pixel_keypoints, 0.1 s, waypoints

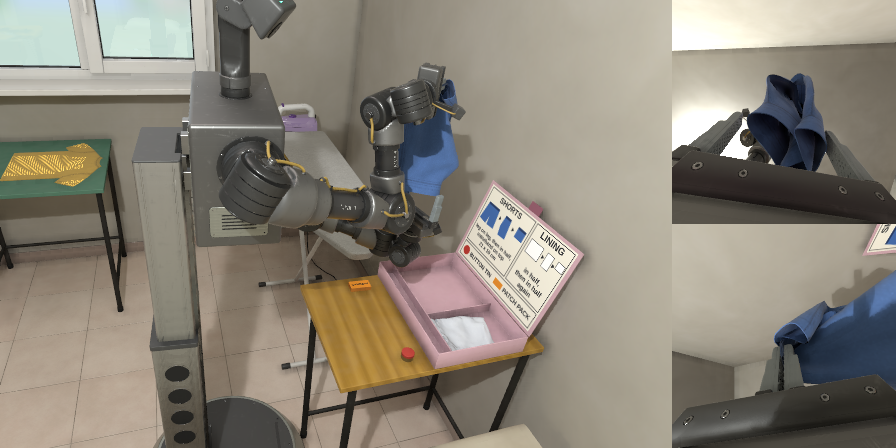R 247 -332 1155, 45 -41 79, -11 86 50, 4. L 235 -94 1304, 17 -84 -51, -53 -52 67, 110. Base. Camera 1049, 9 -84 -53

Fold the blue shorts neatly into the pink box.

R586305501602284501601294498 L576502497573431496601460502 B500500501
